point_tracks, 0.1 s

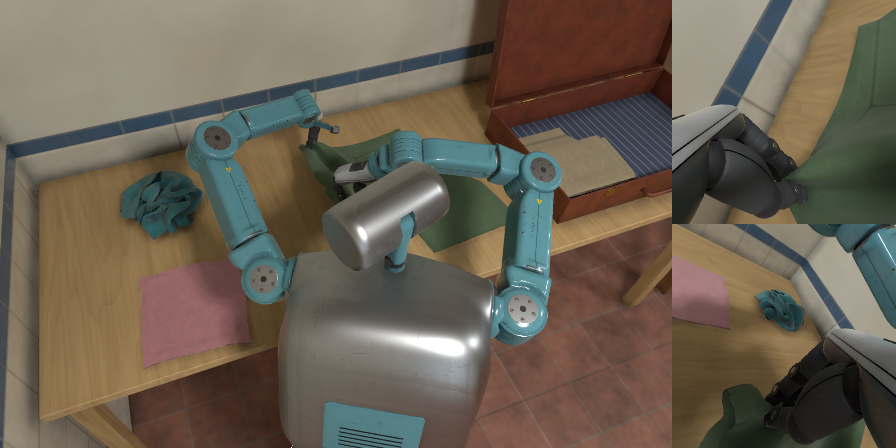R 24 -50 1205, -9 64 76, -91 -36 20, 0, tips 13 36 124, 21 47 125, 4 47 125. L -69 -235 1464, -10 64 76, -15 75 -65, 0, tips 16 -35 125, 21 -50 125, 8 -50 125. Base. Camera 1115, 0 -63 -78
0: (351.0, 165.0, 1.113)
1: (349.2, 203.5, 1.203)
2: (341.4, 200.5, 1.207)
3: (0.013, 0.036, 0.124)
4: (0.021, 0.047, 0.125)
5: (0.004, 0.047, 0.125)
10: (314.0, 106.9, 1.372)
11: (310.4, 143.2, 1.457)
12: (311.6, 138.7, 1.470)
13: (0.016, -0.035, 0.125)
14: (0.021, -0.050, 0.125)
15: (0.008, -0.050, 0.125)
base: (0.000, 0.000, 0.000)

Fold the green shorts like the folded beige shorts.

0: (360.7, 156.9, 1.108)
1: (357.9, 196.4, 1.197)
2: (350.0, 193.4, 1.201)
3: (0.019, 0.069, 0.108)
4: (0.018, 0.025, 0.112)
5: (0.005, 0.035, 0.119)
10: (317.0, 103.1, 1.368)
11: (312.5, 139.9, 1.451)
12: (313.8, 135.5, 1.465)
13: (0.019, -0.071, 0.108)
14: (0.018, -0.026, 0.113)
15: (0.005, -0.040, 0.119)
